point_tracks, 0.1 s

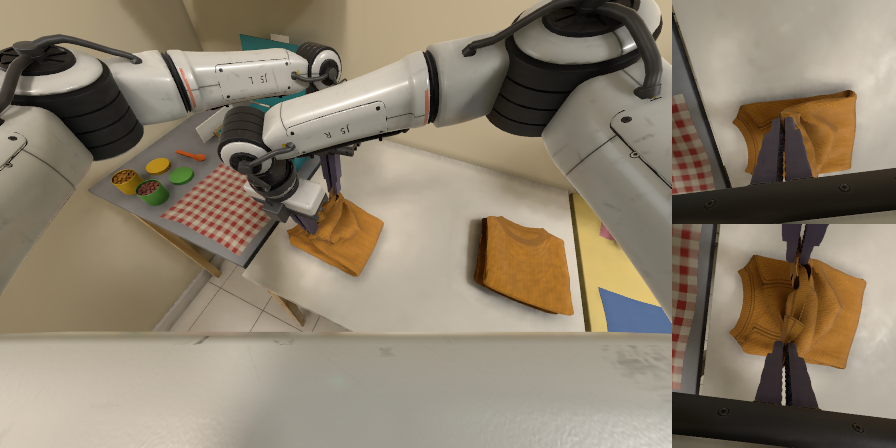R -58 6 501, 18 40 90, 90 30 -32, 5. L -5 -91 563, 10 62 78, 90 28 -34, 4. Base. Head 0 57. Camera 1322, 0 -54 -84
0: (289.8, 198.8, 0.394)
1: (304.5, 224.1, 0.505)
2: (314.2, 227.4, 0.497)
10: (327.2, 143.8, 0.469)
11: (337.5, 187.7, 0.559)
12: (328.9, 185.5, 0.567)
base: (0.000, 0.000, 0.000)
head: (0.000, 0.999)

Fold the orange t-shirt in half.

0: (285.7, 203.9, 0.416)
1: (301.9, 227.3, 0.526)
2: (309.3, 229.8, 0.520)
10: (322.0, 150.8, 0.492)
11: (332.9, 191.8, 0.581)
12: (325.1, 189.8, 0.589)
